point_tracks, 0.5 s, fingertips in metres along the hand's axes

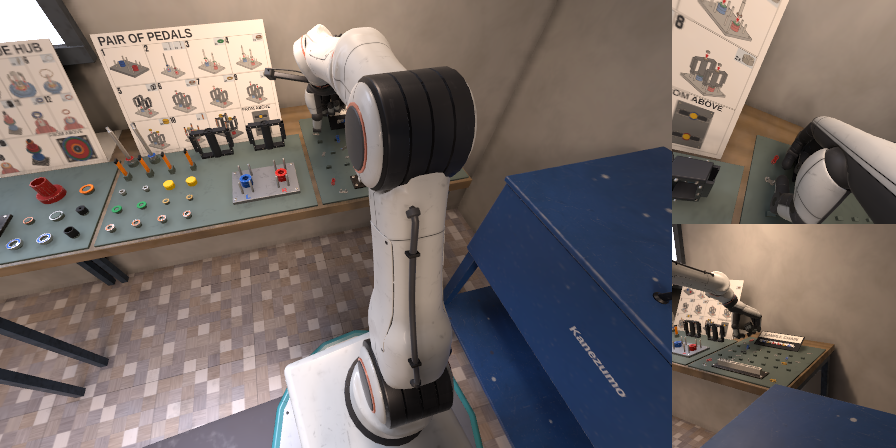R -51 -302 859, -3 59 81, 11 -80 59, 2, tips 25 49 155, 26 84 157, 9 62 105, -14 57 93, -30 55 85. Base. Camera 510, -1 -62 -78
0: (317.7, 85.8, 0.762)
1: (317.8, 126.5, 0.852)
2: (318.9, 122.2, 0.865)
3 thumb: (0.025, 0.049, 0.155)
4 index: (0.026, 0.084, 0.157)
5 middle: (0.009, 0.062, 0.105)
6 ring: (-0.014, 0.057, 0.093)
7 little: (-0.030, 0.055, 0.085)
base: (0.000, 0.000, 0.000)

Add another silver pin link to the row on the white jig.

0: (316.9, 90.3, 0.767)
1: (316.9, 130.2, 0.858)
2: (318.7, 125.9, 0.871)
4 index: (0.026, 0.083, 0.156)
7 little: (-0.029, 0.055, 0.084)
